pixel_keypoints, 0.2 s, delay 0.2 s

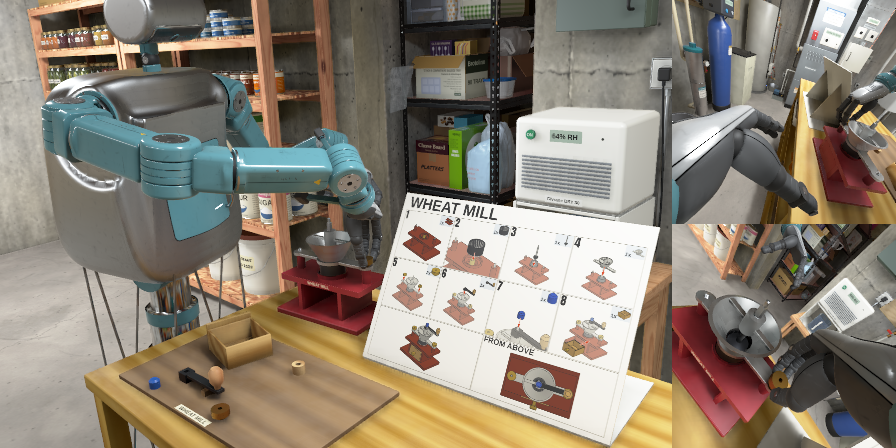R 56 65 1206, 6 96 29, 43 -29 86, 19, tips 11 29 124, 24 62 126, 6 63 125. L 29 -53 1481, -28 78 -56, -95 -12 30, 96, tips 15 12 123, 21 -106 124, 4 -106 125. Base. Camera 550, -7 -95 -29

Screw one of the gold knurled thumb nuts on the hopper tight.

R525459499525551506532545493t509529489i497484495m499485494 L524409500
